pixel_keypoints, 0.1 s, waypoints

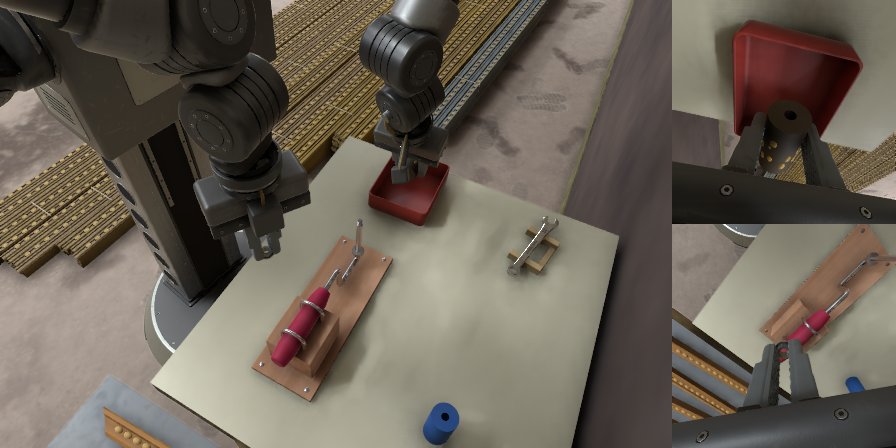R -87 27 569, 0 62 79, 89 -36 28, 11. L 136 -106 842, 16 34 93, -88 -37 29, 34. Base. Camera 682, 0 -62 -79

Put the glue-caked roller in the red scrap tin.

R414431499421536503435527498 L571374524567421514576426526 B501500500
